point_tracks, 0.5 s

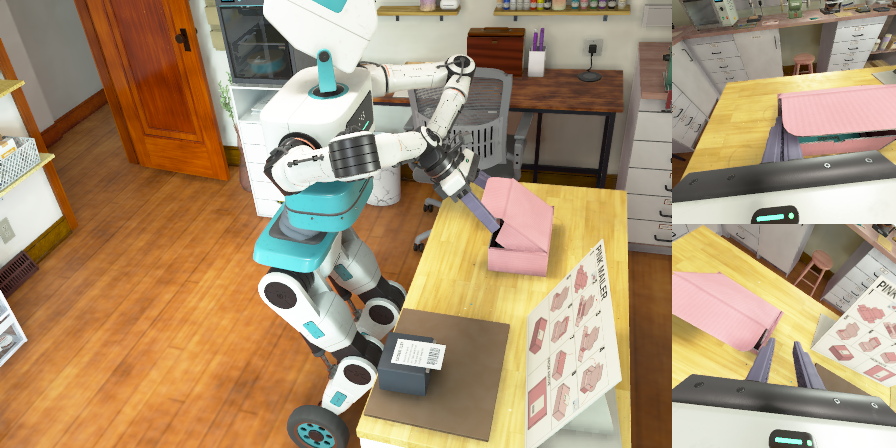R 361 -4 1502, 68 68 27, -1 38 -92, 34. L 464 -71 1713, 85 53 4, -30 54 -78, 2. Base. Camera 1846, -11 -81 -57
0: (457.5, 185.6, 1.469)
1: (487.4, 217.1, 1.527)
2: (492.1, 225.9, 1.477)
10: (471.3, 172.4, 1.709)
11: (508.8, 198.4, 1.705)
12: (509.5, 194.2, 1.722)
base: (0.000, 0.000, 0.000)

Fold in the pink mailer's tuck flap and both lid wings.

0: (486.6, 158.2, 1.461)
1: (485.2, 196.0, 1.566)
2: (522.8, 204.8, 1.464)
10: (471.3, 172.5, 1.709)
11: (508.8, 198.3, 1.706)
12: (509.5, 194.5, 1.721)
